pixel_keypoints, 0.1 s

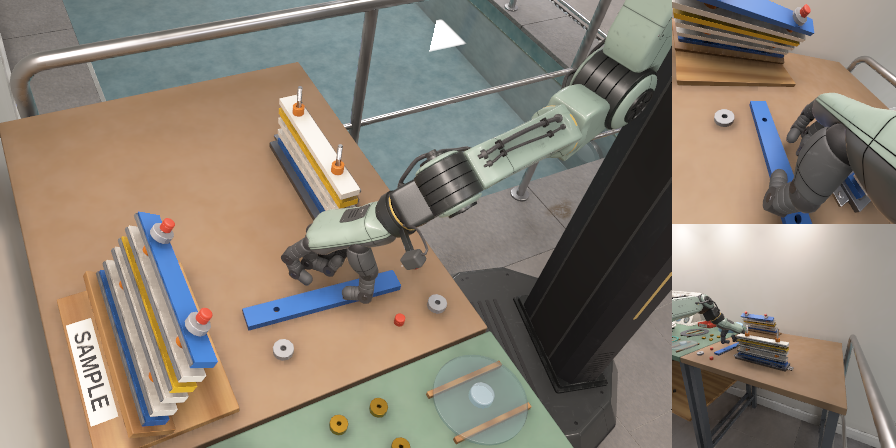R -14 99 960, -16 77 62, -94 -31 15, 28, tips 22 23 129, 22 89 131, 8 52 89, -14 49 79. Base. Camera 812, 9 -65 -75

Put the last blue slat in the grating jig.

R497505498507601502472592495t500500501i500500500m500500500r500500501
